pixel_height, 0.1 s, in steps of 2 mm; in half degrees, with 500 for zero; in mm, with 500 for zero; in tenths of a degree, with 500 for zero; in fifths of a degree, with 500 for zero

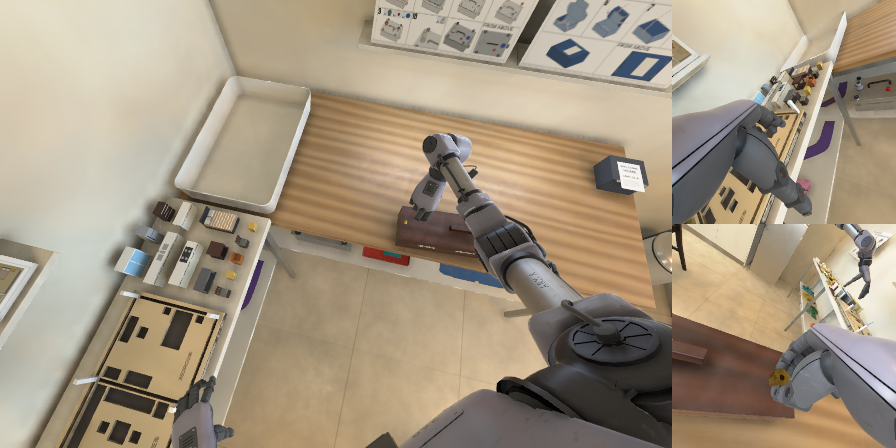R 279 805 373, 0 100 0, -49 0 -87, 18, tips 15 29 124, 22 64 126, 5 61 125, -12 43 56, -28 40 51. L -265 730 -144, -6 99 11, 51 13 -85, 96, tips 15 12 123, 26 -105 124, 5 -106 125, -16 -106 122, -40 -102 103. Base. Head -31 68. Camera 1731, 0 92 38, 100 0 0

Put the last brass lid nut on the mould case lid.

R422212463500500500485t503522493i499487496m500490496r500500500l500500500 L217407500500500500500 B482511539 E501500
